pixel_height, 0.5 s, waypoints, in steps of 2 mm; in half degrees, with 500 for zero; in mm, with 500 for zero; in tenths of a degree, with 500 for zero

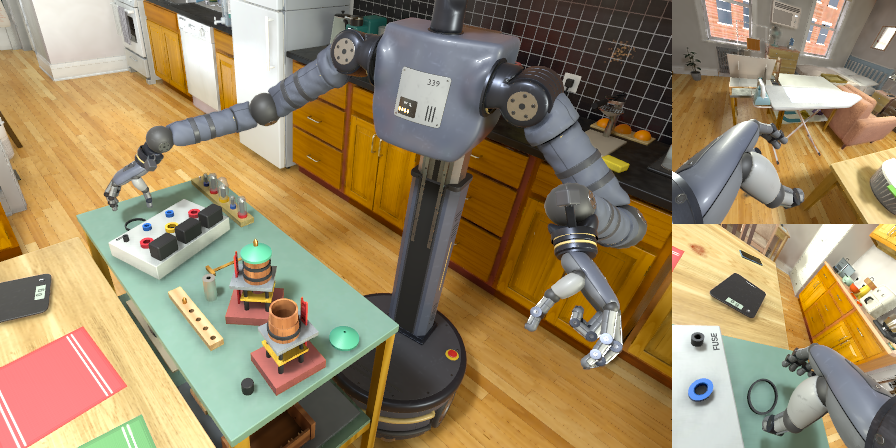R -553 727 1100, -2 100 0, -98 -2 -22, 78, tips 15 0 124, 21 93 126, 4 94 125, -13 94 122, -27 93 108. L 354 491 438, -55 68 -48, -65 0 76, 69, tips 15 -5 125, 23 -89 125, 6 -89 126, -10 -40 66, -21 -39 60. Base. Camera 1547, 3 57 82, 100 -6 0

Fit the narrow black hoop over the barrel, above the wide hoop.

R135222378500500500501t500500500i500500500m500500500r500500500l500502499 L560340528500500500501t500500500i500500500m500500500l500500500 B500500500
